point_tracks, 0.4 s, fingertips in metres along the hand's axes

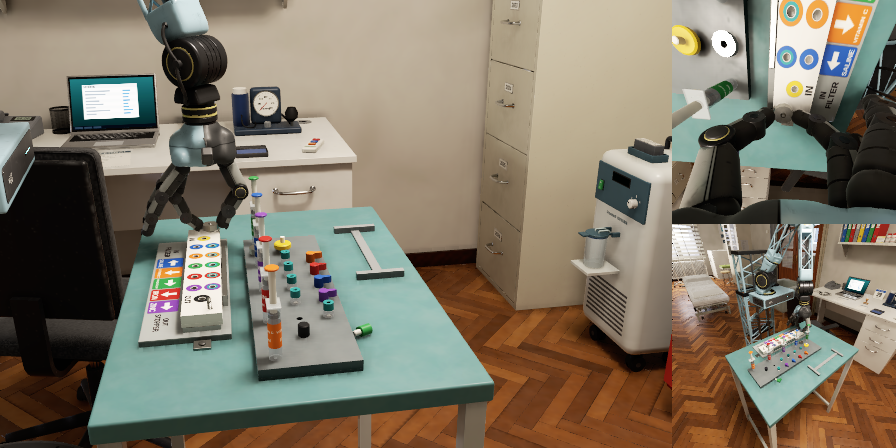R -229 -11 1231, 2 94 35, -98 9 -19, 22, tips 0 -25 176, 30 107 170, 0 21 178, -30 107 170. Camera 466, -1 -94 -34
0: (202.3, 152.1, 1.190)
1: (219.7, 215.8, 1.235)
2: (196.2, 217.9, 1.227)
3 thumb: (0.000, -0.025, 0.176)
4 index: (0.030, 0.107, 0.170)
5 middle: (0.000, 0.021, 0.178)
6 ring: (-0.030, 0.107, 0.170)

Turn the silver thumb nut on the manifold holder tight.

0: (202.2, 152.4, 1.189)
1: (219.4, 215.0, 1.240)
2: (195.7, 219.6, 1.219)
3 thumb: (0.000, -0.027, 0.176)
4 index: (0.030, 0.111, 0.167)
5 middle: (0.000, 0.022, 0.178)
6 ring: (-0.030, 0.112, 0.167)
